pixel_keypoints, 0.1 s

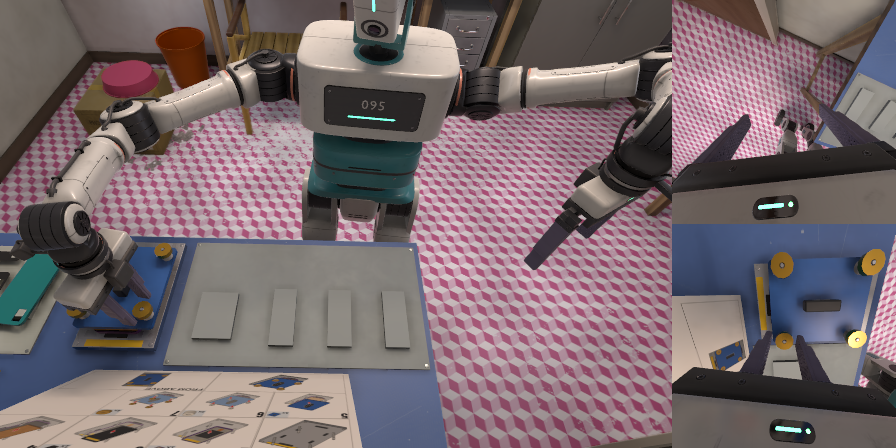R -382 157 691, -3 60 80, 18 -78 59, 44. L 400 37 646, -3 60 80, -87 38 -31, 128. Base. Camera 743, 3 -60 -80

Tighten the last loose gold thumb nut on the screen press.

R254571483284642485290595485 L763465500 B500500500
